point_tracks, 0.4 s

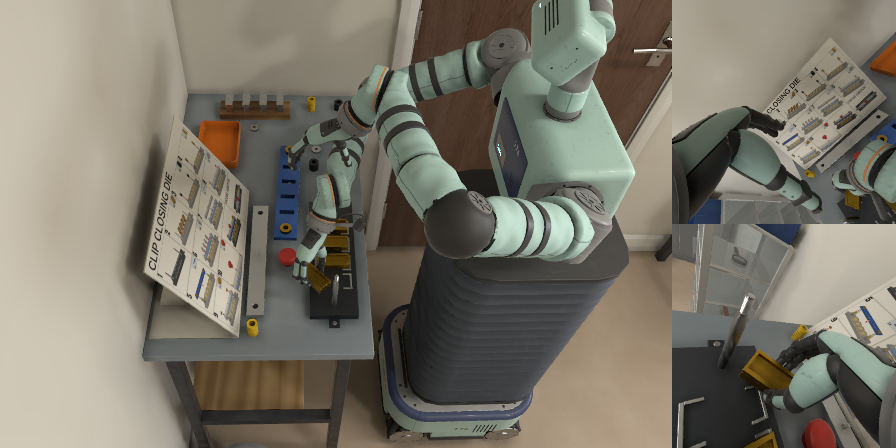R -50 114 1340, 9 72 68, -72 52 -46, 28, tips 13 19 104, 20 60 105, 6 60 105. L -27 -114 1107, -5 61 79, 100 0 6, 81, tips 13 10 103, 18 -89 104, 3 -90 105. Base. Camera 1195, 5 -61 -79
0: (305.8, 236.0, 1.258)
1: (320.4, 268.1, 1.351)
2: (304.6, 280.2, 1.329)
3: (0.013, 0.019, 0.104)
4: (0.020, 0.060, 0.105)
5: (0.006, 0.060, 0.105)
10: (322.3, 111.8, 1.012)
11: (347.4, 161.3, 1.110)
12: (292.9, 161.1, 1.103)
13: (0.013, 0.010, 0.103)
14: (0.018, -0.089, 0.104)
15: (0.003, -0.090, 0.105)
base: (0.000, 0.000, 0.000)

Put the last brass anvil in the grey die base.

0: (313.8, 233.5, 1.259)
1: (326.1, 264.1, 1.354)
2: (319.0, 274.9, 1.336)
3: (0.016, 0.047, 0.094)
4: (0.019, 0.045, 0.101)
5: (0.005, 0.044, 0.099)
10: (322.4, 111.7, 1.012)
11: (347.4, 161.2, 1.110)
12: (292.9, 161.0, 1.103)
